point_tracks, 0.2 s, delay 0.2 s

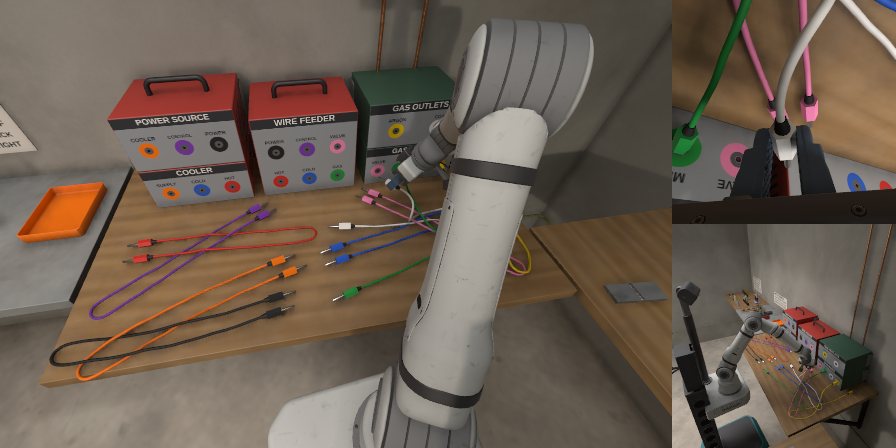R 160 -112 838, -38 35 86, -67 54 -51, 18. Base. Head -15 47. Camera 624, 0 -69 -73
0: (420.7, 158.9, 0.735)
1: (397.3, 178.8, 0.847)
2: (389.4, 185.2, 0.828)
base: (0.000, 0.000, 0.000)
head: (-0.256, 0.815)

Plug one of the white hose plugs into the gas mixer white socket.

0: (450.3, 157.6, 0.757)
1: (430.7, 175.8, 0.874)
2: (424.7, 177.4, 0.869)
